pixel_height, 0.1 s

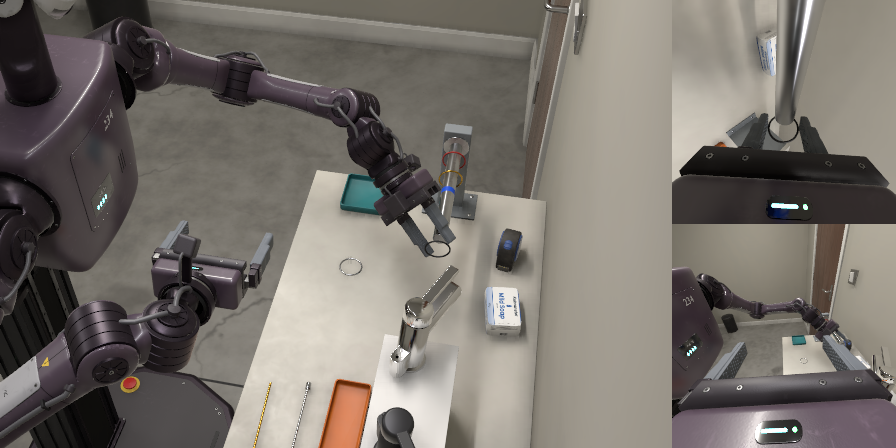R -161 864 811, 22 21 95, 98 -2 -22, 110. L 164 1130 1044, 55 56 -62, 63 -77 -14, 45. Camera 1303, -1 72 69, 100 1 0

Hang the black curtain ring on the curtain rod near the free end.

R224236439500500500500 L437235174500500500495
